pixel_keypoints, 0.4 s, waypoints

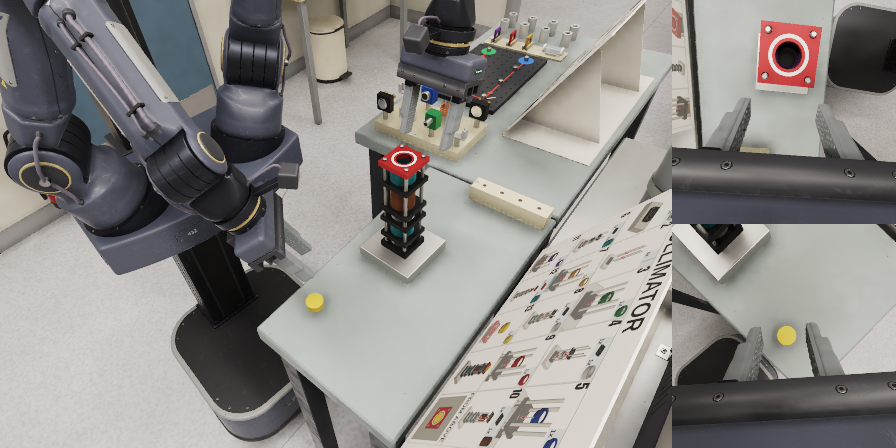R -48 53 658, 55 54 64, 12 71 -70, 40. L 136 -137 673, -9 82 57, -72 -45 53, 62. Base. Camera 630, -9 -69 -72

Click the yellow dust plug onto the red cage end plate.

R412485500 L617238580575348546625366559 B500500500
